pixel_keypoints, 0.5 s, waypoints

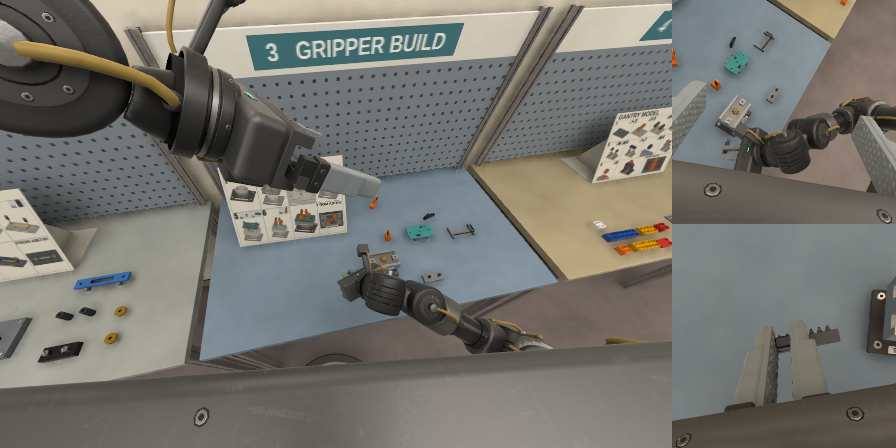R 36 148 658, -32 3 95, 87 -39 30, 11. L -1 -74 256, 72 6 69, 52 61 -60, 110. Base. Camera 1611, 0 -59 -80

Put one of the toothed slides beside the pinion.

R559564562540552563546550553 L388345504 B500500500
